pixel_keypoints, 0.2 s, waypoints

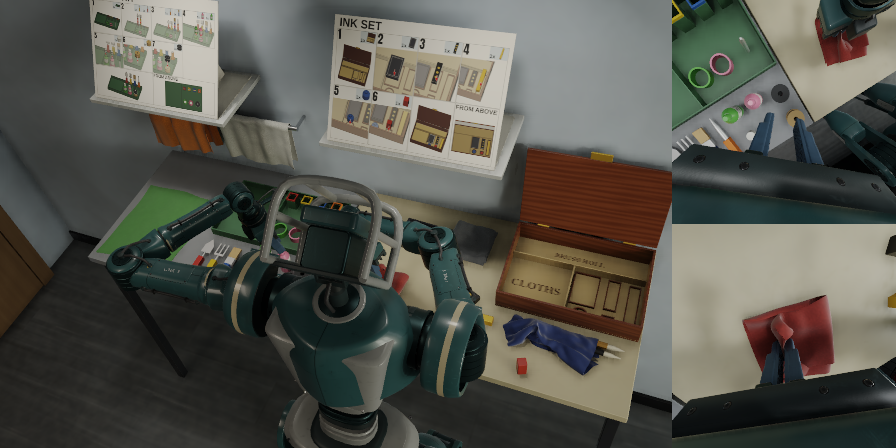R 109 141 1842, 38 72 58, 74 14 -66, 4. L -153 54 1764, 40 57 72, 36 63 -69, 28. Base. Camera 1512, -15 -65 -75

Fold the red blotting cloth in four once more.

R523530502533573504543577501 L420490500444538500439520500 B500500500
